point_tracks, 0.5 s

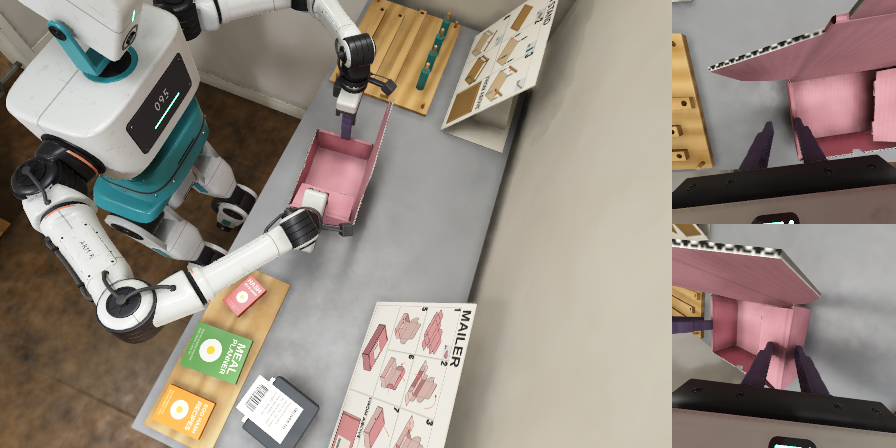R -40 -30 972, 11 -16 98, -26 95 18, 40. L 33 -260 1050, -5 40 92, -28 87 -39, 40. Base. Camera 959, 5 -38 -92
0: (310.8, 217.7, 0.854)
1: (322.3, 199.4, 0.967)
2: (316.2, 222.2, 0.978)
10: (351.2, 96.1, 0.940)
11: (344.3, 135.7, 1.038)
12: (350.3, 118.5, 1.062)
base: (0.000, 0.000, 0.000)

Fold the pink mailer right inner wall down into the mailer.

0: (317.9, 202.4, 0.892)
1: (323.4, 204.0, 1.015)
2: (316.7, 225.3, 1.003)
10: (351.1, 100.0, 0.951)
11: (344.2, 138.3, 1.050)
12: (350.2, 120.9, 1.073)
